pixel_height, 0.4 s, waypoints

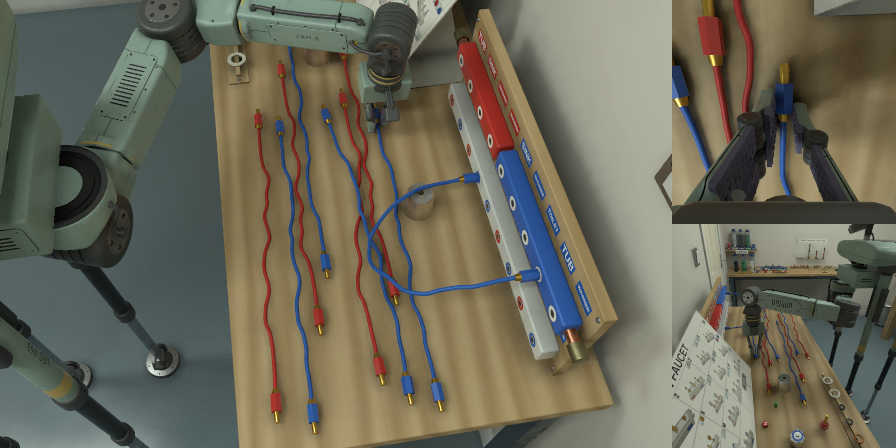R 81 914 785, -3 99 16, 99 1 13, 14. Base. Camera 935, 0 86 52, 100 0 0

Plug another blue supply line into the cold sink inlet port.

R380112039500501500486 B500500500
